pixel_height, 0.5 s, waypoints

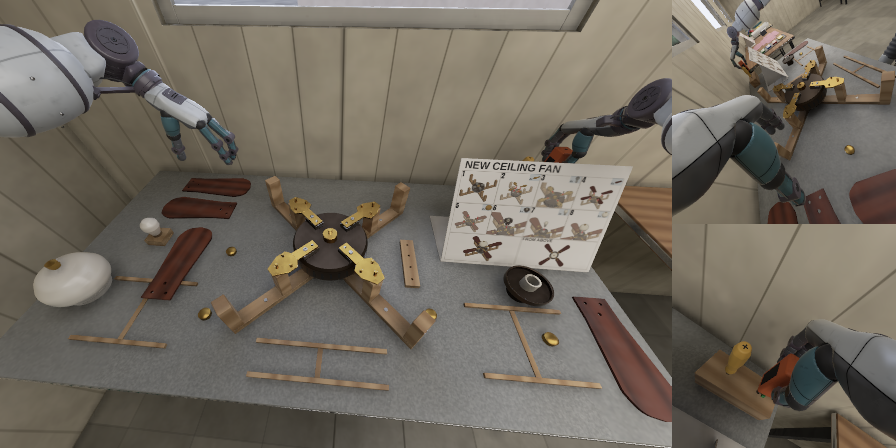R 696 434 653, 3 100 0, 1 0 100, 38, tips 22 27 153, 33 85 155, 9 86 155. L -350 356 562, 0 100 0, -100 0 9, 112, tips 22 9 153, 30 -123 155, 5 -124 154. Base. Camera 620, 0 75 67, 100 0 0

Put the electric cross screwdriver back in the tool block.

R555160184500499500511t499494500i500507500m500507500 L207165181500426499469t500484500i500515499m500516500 B500500500
